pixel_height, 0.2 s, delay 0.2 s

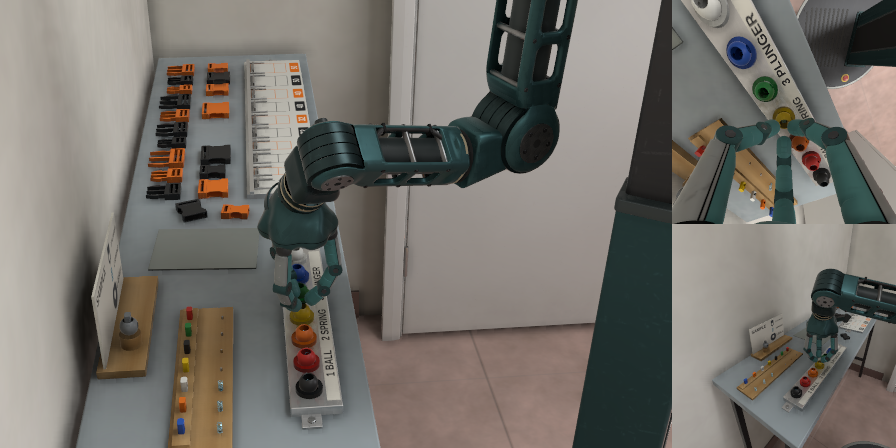R -47 682 968, 0 100 0, 58 0 -82, 12, tips 0 -15 152, 12 7 153, -12 7 153. Base. Camera 738, 0 51 86, 100 0 0

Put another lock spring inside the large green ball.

R258323059500500500510t500496500i505503500m495503500 B500500500
